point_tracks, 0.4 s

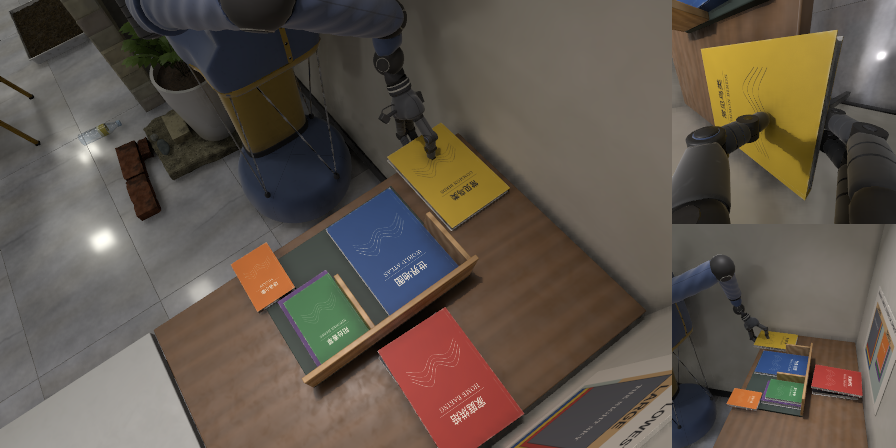R 244 -204 1154, 43 78 45, -37 -31 88, 47, tips 0 -31 177, 15 39 178, -15 39 178. Base. Camera 992, -10 -43 -90
0: (407.8, 110.5, 1.099)
1: (429.8, 151.4, 1.124)
2: (416.4, 147.7, 1.183)
3: (0.000, -0.031, 0.177)
4: (0.015, 0.039, 0.178)
5: (-0.015, 0.039, 0.178)
base: (0.000, 0.000, 0.000)

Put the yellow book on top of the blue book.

0: (407.8, 110.5, 1.099)
1: (427.1, 150.7, 1.135)
2: (418.9, 148.4, 1.172)
3: (0.000, -0.007, 0.168)
4: (0.015, 0.018, 0.173)
5: (-0.015, 0.017, 0.173)
